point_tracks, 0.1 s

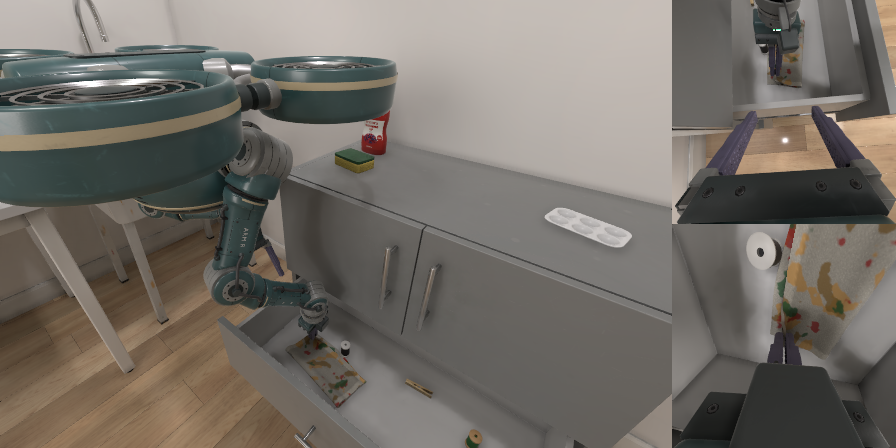R -68 327 903, -6 67 74, -61 56 -56, 3. L -196 165 888, 42 89 17, -62 42 -66, 79. Camera 1114, 1 -84 -54
0: (312.5, 314.8, 0.815)
1: (314.5, 330.1, 0.910)
2: (309.6, 335.9, 0.897)
10: (248.8, 243.2, 0.867)
11: (254.5, 288.9, 0.855)
12: (280.6, 270.5, 0.921)

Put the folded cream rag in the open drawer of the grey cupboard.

0: (312.9, 313.1, 0.816)
1: (314.9, 328.5, 0.911)
2: (310.0, 334.3, 0.899)
10: (248.8, 243.2, 0.867)
11: (254.4, 288.9, 0.855)
12: (280.6, 270.5, 0.921)
